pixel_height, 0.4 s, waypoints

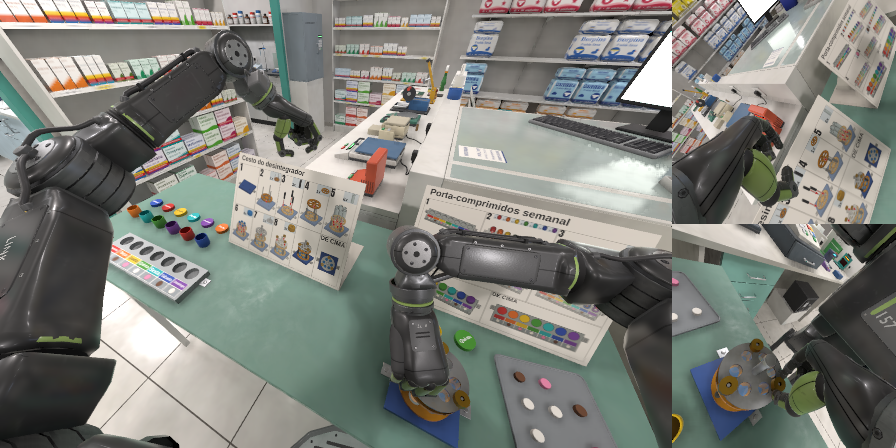R 133 438 122, 0 100 0, 8 0 -100, 10, tips 15 30 124, 15 64 125, 7 45 69, -10 42 61, -22 41 56. L -88 232 522, 1 100 0, -87 0 -49, 16, tips 17 -25 107, 17 -69 108, 7 -44 74, -10 -41 66, -21 -39 60. Base. Camera 553, 0 66 76, 100 0 0

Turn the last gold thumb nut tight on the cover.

R414372115500500500503t490499500i510501500m500500500r500500500l500500500 L299155321500500500501t499500500i500501500m500500499r500500500l500500500 B500500500
